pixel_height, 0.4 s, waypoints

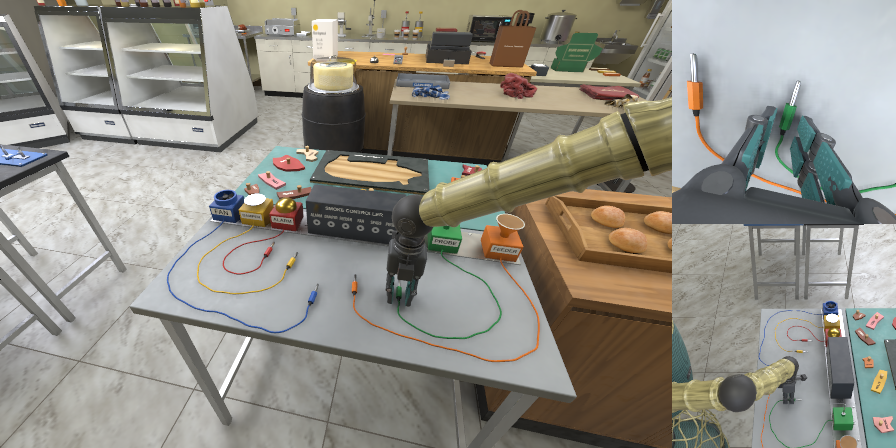R 157 588 485, 0 100 -1, 98 -1 -20, 31. Camera 616, 0 61 79, 100 0 0

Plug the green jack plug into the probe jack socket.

R398294018500500500500
